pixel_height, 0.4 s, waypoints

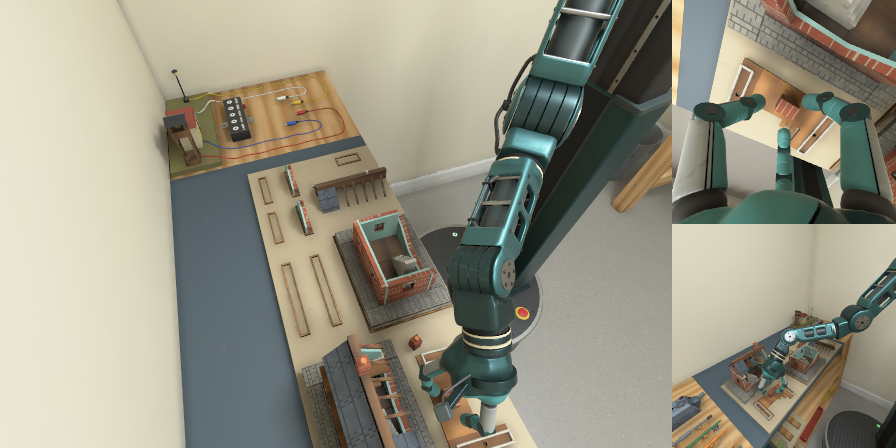R 168 638 135, -8 99 -13, -25 11 96, 50, tips 0 -34 152, 29 17 152, -29 17 152. Base. Camera 705, -3 80 60, 100 4 0

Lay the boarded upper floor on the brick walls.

R452398043500500500492t500504499i494496498m506496498 B500500500
